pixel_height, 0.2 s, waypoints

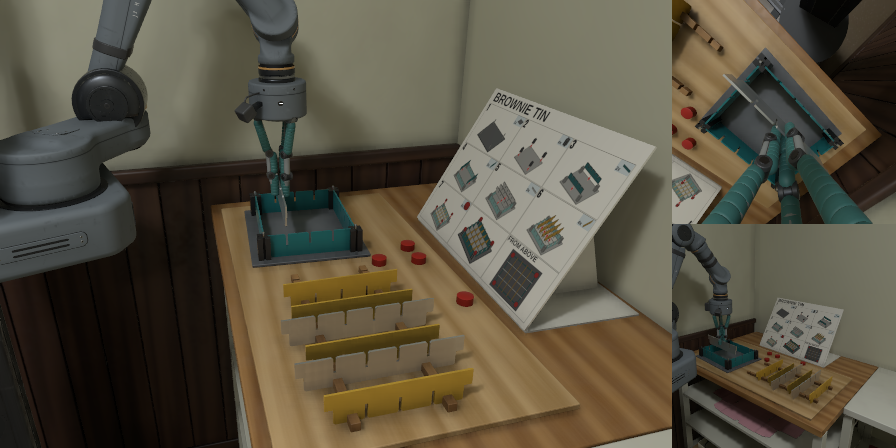R -102 365 981, 0 100 -1, -98 0 -19, 7. Base. Camera 470, 0 41 91, 100 0 0

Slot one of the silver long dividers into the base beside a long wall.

R280191098501500500493 B500499500
